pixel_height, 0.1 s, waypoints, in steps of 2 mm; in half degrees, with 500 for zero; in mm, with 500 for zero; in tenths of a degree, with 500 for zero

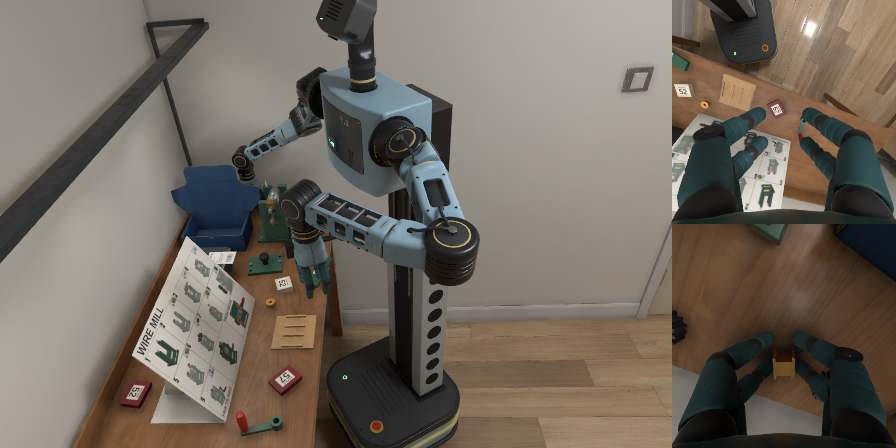R -415 1076 1612, 0 100 0, -90 0 -43, 18, tips 19 -17 131, 19 17 131, -19 19 132, -19 -19 132. L -113 756 811, 1 100 0, 31 0 -95, 37, tips 19 27 131, 19 -26 131, -19 -26 131, -19 26 131. Base. Camera 1897, -5 59 80, 100 8 0

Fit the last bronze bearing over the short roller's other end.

R252202418500499500499t500501500i500501500m500496499r500505499 L313282570500499500499i500500500m500500500r500499500 B500499500
